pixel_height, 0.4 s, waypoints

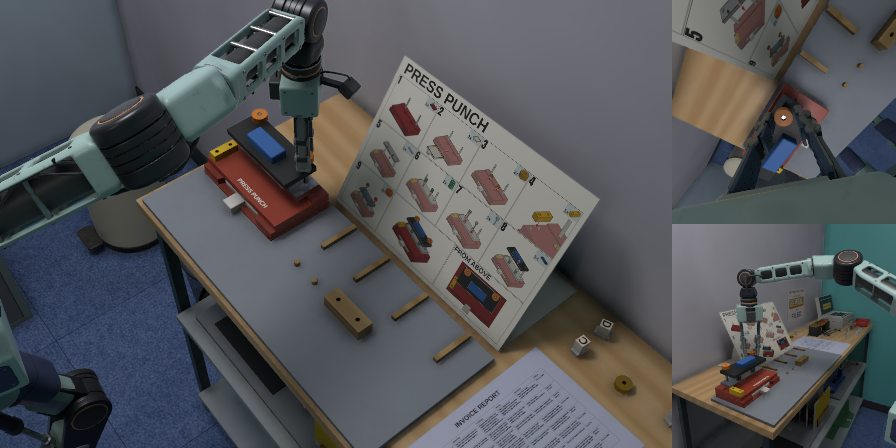R -57 980 990, 0 100 0, -7 0 -100, 35. Base. Camera 1117, 0 76 64, 100 0 0

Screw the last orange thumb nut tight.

R304151138500394500500 B500500500
